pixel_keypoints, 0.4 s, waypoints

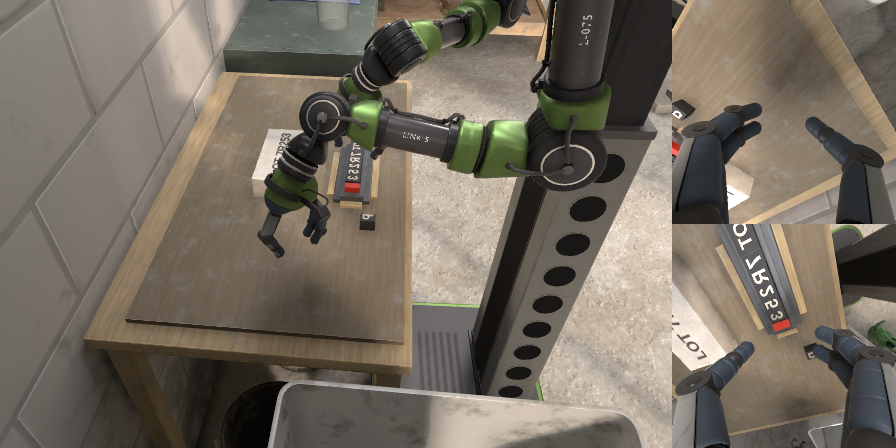R 45 -164 1125, -1 73 68, 93 26 -27, 66, tips 0 -42 145, 12 42 147, -12 40 147. L -70 30 938, 0 73 69, -80 41 -43, 48, tips 0 33 146, 12 -32 146, -12 -33 147. Base. Camera 804, 0 -73 -69

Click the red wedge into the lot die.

R534283502510355503552368501t500498500i500501500m500503500 L454444500441538499476511501t500500500i500500500m500500500 B499500500
